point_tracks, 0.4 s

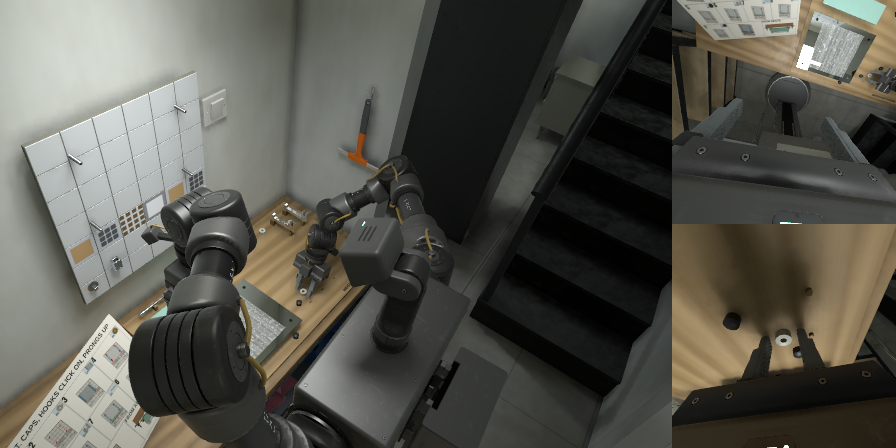R -103 212 1604, -29 83 47, 81 48 -34, 36. L -240 136 894, -12 70 70, 53 -55 64, 110. Base. Camera 1315, 12 -70 -70
0: (313.4, 258.8, 1.548)
1: (296.5, 283.8, 1.614)
2: (310.2, 292.9, 1.594)
10: (197.2, 254.5, 0.810)
11: (226.5, 276.1, 0.936)
12: (175.7, 322.9, 0.852)
base: (0.000, 0.000, 0.000)

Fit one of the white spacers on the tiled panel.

0: (313.4, 258.8, 1.548)
1: (299.5, 285.8, 1.610)
2: (307.1, 290.9, 1.599)
10: (197.0, 254.6, 0.810)
11: (226.3, 276.2, 0.936)
12: (175.5, 322.9, 0.852)
